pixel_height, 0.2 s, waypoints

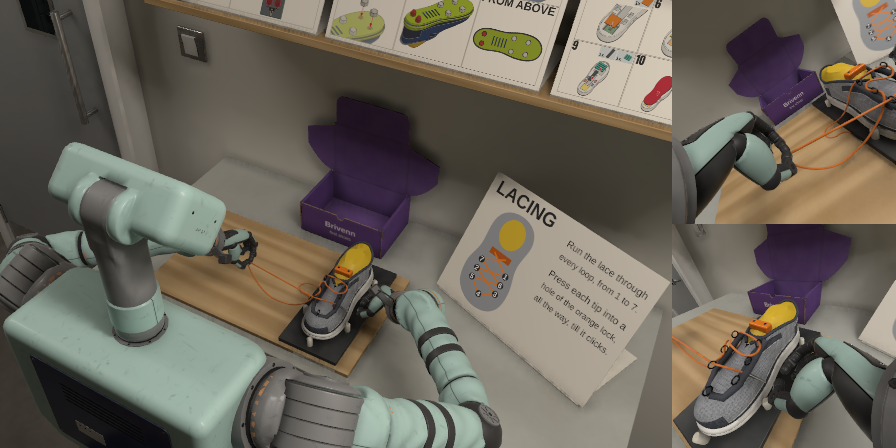R 51 1068 962, -73 67 12, 31 17 94, 4, tips 15 28 91, 15 51 92, 6 37 62. L -185 1027 1058, 28 96 0, -47 14 -87, 0, tips 15 -34 91, 16 -43 92, 5 -38 52. Base. Camera 1150, 0 65 76, 100 0 0

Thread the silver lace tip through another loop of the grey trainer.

R358308081500500500499t500500499i500499500m500500500 L249262122500500500501t501490494i502510493m500500500 B500500500
